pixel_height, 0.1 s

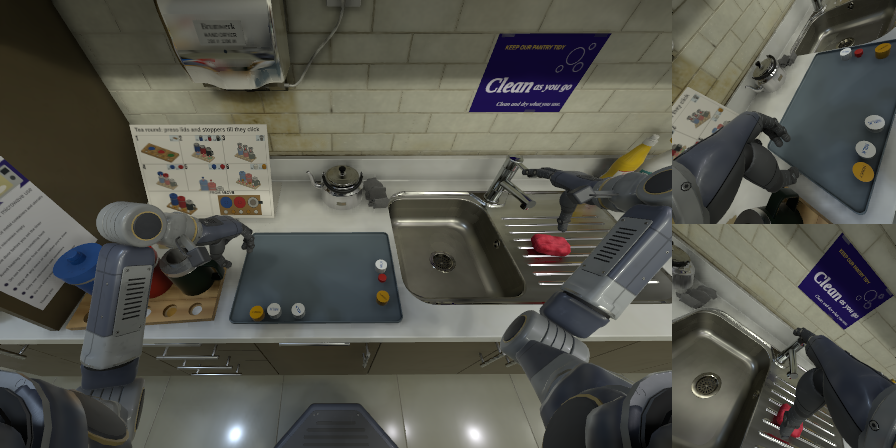R 483 428 428, 0 98 21, -1 -21 98, 96, tips -12 -11 117, 26 138 102, 4 140 113, -16 134 108, -36 121 88. L -234 501 340, 0 100 0, -58 0 -82, 41, tips 15 -19 124, 24 -75 126, 6 -74 125, -10 -40 66, -22 -39 60. Base. Head 0 49. Camera 651, 0 75 66, 100 0 0

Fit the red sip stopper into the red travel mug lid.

R538206223500500500500i500501499m499500500r500499500l500500500 L260255145501511500499t500500500i500500500m500500500r500500500l500500500 B500500500
